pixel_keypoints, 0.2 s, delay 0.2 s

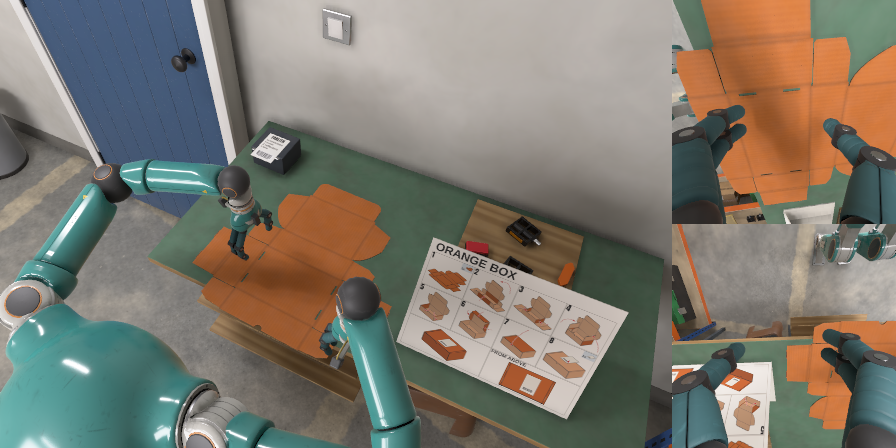R 35 267 997, -1 62 79, -90 -35 27, 86, tips 0 -53 146, 12 50 147, -12 50 147. L -213 42 1297, 7 59 81, 59 -67 44, 87, tips 0 53 146, 12 -51 147, -12 -51 147. Base. Camera 1161, 1 -62 -79

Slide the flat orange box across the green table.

R519655500538710501495679499t500508499i500493500m500493500 L405467536416486537417529530t500492500i500506500m500506500 B500500500
